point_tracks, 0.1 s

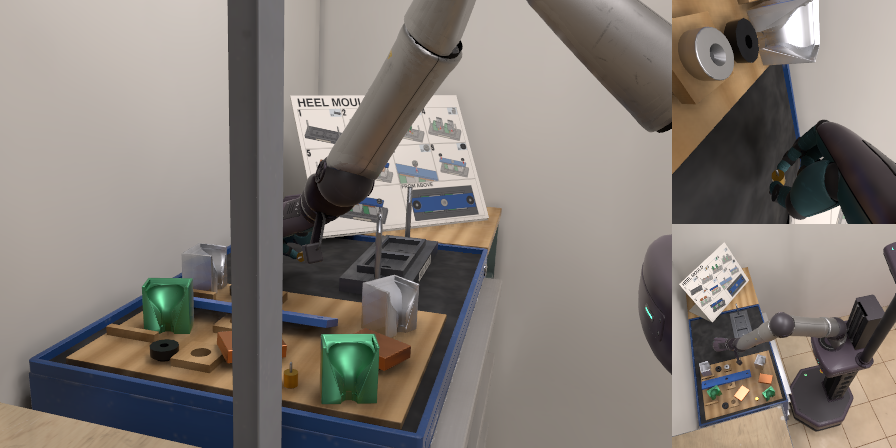R -57 50 1081, 20 54 82, -95 -11 30, 4, tips 15 34 123, 15 61 125, 7 44 66, -10 42 59, -22 41 53. Base. Camera 357, 3 -97 -25
0: (280.9, 213.2, 0.983)
1: (307.1, 254.1, 1.078)
2: (293.6, 252.3, 1.085)
3: (0.015, 0.034, 0.123)
4: (0.015, 0.061, 0.125)
5: (0.007, 0.044, 0.066)
6: (-0.010, 0.042, 0.059)
7: (-0.022, 0.041, 0.053)
base: (0.000, 0.000, 0.000)

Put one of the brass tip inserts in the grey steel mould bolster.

0: (293.9, 195.9, 1.001)
1: (316.8, 247.4, 1.083)
2: (306.2, 245.2, 1.091)
3: (0.015, 0.037, 0.123)
4: (0.016, 0.057, 0.124)
7: (-0.022, 0.041, 0.054)
